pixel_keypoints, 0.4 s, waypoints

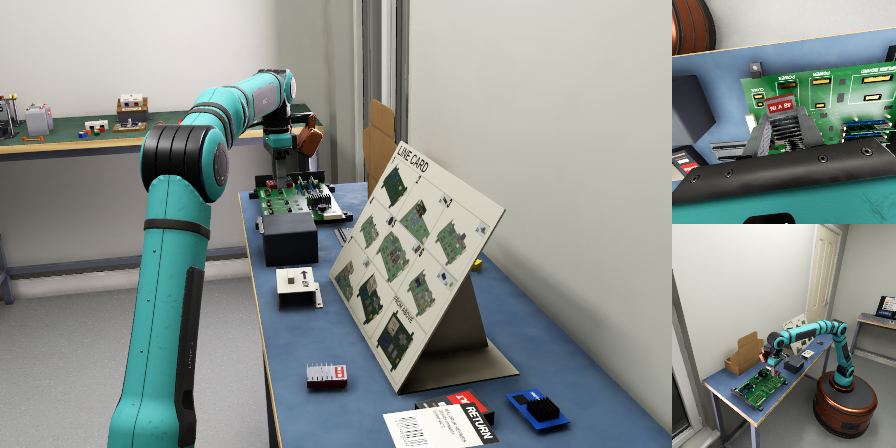R -137 -104 1617, 2 94 34, -30 -32 90, 36. Base. Camera 1422, -2 -94 -35

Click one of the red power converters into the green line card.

R438381549442454551439446545 B500500500
